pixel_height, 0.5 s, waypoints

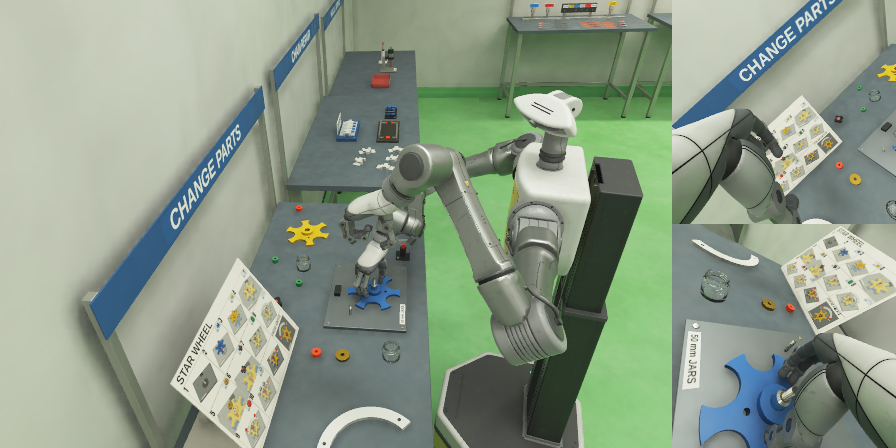R 69 1023 1142, 2 100 0, -74 1 -67, 62, tips 12 12 134, 25 90 135, 7 89 135, -11 43 71. L 39 596 800, 0 100 0, 94 0 -34, 33, tips 14 -17 124, 16 -84 126, 6 -47 80, -11 -44 71. Base. Camera 1070, -3 56 83, 100 5 0

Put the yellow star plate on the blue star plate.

R371281059500500500501t500500500i500500500m500501500r500500500 L367243473500500500499t501500500i500500500m500500500r500500499 B500500500
